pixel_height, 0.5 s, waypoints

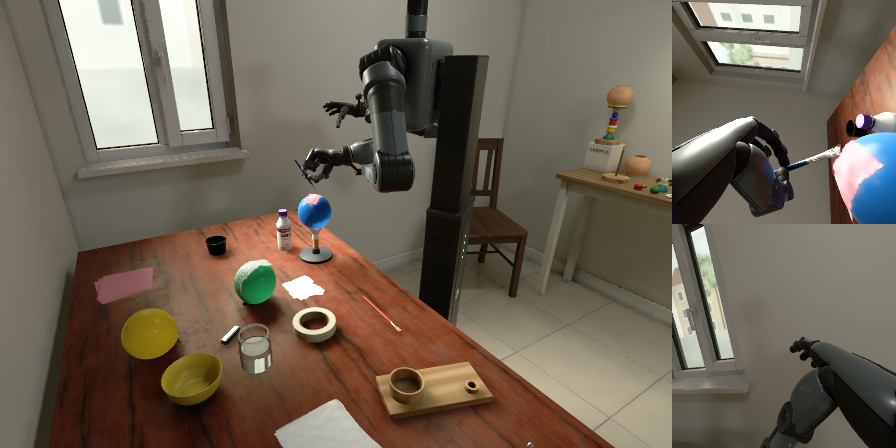R -30 246 1771, -82 56 -9, -33 -34 88, 96, tips 17 -36 107, 32 130 106, 6 131 107, -20 131 104. L -100 350 1187, -63 57 -52, 77 43 -47, 0, tips 17 -37 107, 24 -52 109, 6 -45 63, -14 -43 56. Base. Camera 648, 0 40 92, 100 1 0

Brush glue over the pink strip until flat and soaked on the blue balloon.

R329118402500500500500t500499498i500500500m500500500r500501500 L302186276523500494501t501497499i499505497m500500500r500501501 B500500500
